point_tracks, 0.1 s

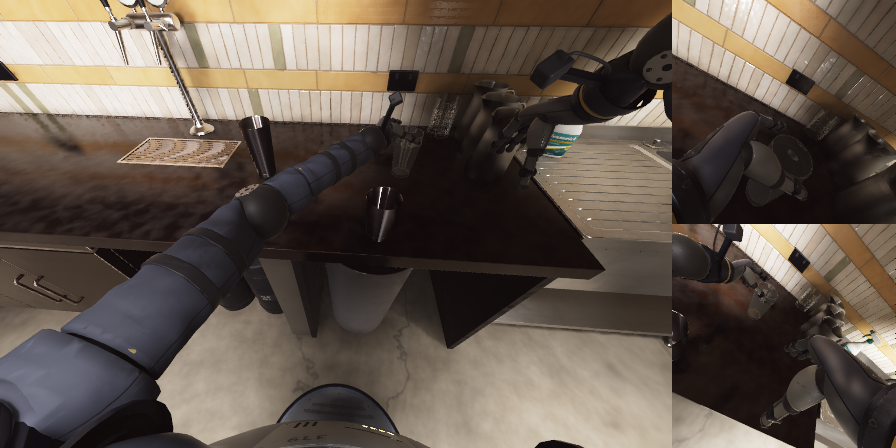R 328 -114 424, 0 67 74, 8 -74 67, 96, tips 15 -12 123, 21 106 124, 4 106 125, -13 107 122, -28 104 102. L 213 -280 685, 85 -2 52, 37 72 -59, 95, tips 15 9 124, 24 -99 126, 6 -103 125, -9 -41 66, -21 -39 59. Camera 1392, 0 -67 -74
0: (553.9, 92.5, 0.335)
1: (523.0, 181.3, 0.385)
2: (495.7, 146.9, 0.463)
3: (0.015, -0.012, 0.123)
4: (0.021, 0.106, 0.124)
5: (0.004, 0.106, 0.125)
6: (-0.013, 0.107, 0.122)
7: (-0.028, 0.104, 0.102)
10: (374.8, 122.9, 0.623)
11: (415.7, 140.7, 0.651)
12: (394.7, 122.9, 0.719)
13: (0.015, 0.009, 0.124)
14: (0.024, -0.099, 0.126)
15: (0.006, -0.103, 0.125)
16: (-0.009, -0.041, 0.066)
17: (-0.021, -0.039, 0.059)

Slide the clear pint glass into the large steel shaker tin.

0: (553.7, 92.4, 0.335)
1: (522.8, 181.2, 0.385)
2: (495.5, 146.8, 0.462)
10: (375.9, 125.8, 0.631)
11: (415.5, 142.7, 0.662)
12: (395.8, 125.9, 0.726)
13: (0.015, 0.002, 0.126)
14: (0.024, -0.101, 0.126)
15: (0.006, -0.101, 0.125)
16: (-0.010, -0.041, 0.065)
